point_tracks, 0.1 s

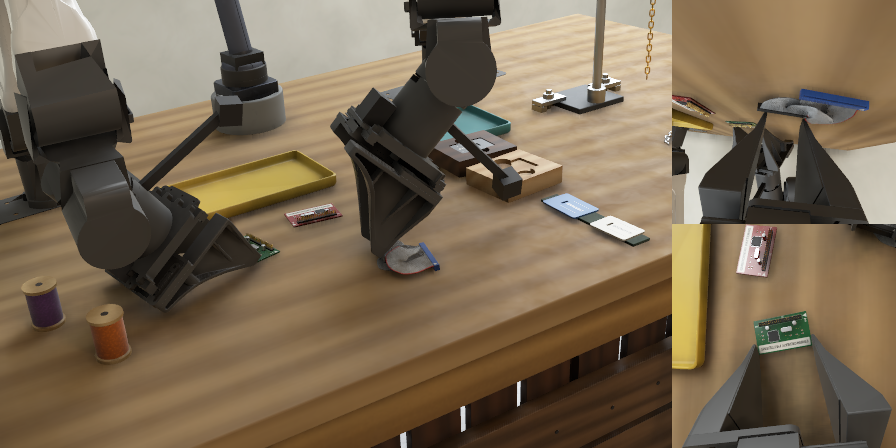R -101 21 864, 50 54 68, 65 29 -71, 54. L 40 13 845, -60 77 21, 21 41 -89, 35. Camera 1265, -8 -89 -44
0: (155.1, 174.4, 0.783)
1: (212.1, 233.1, 0.891)
2: (254.6, 256.2, 0.838)
10: (455.2, 137.9, 0.820)
11: (384.1, 248.4, 0.821)
12: (369.7, 224.5, 0.869)

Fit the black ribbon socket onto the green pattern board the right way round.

0: (155.4, 174.3, 0.783)
1: (212.5, 233.3, 0.890)
2: (254.5, 256.0, 0.839)
10: (455.2, 138.1, 0.820)
11: (383.7, 247.9, 0.822)
12: (370.1, 225.4, 0.868)
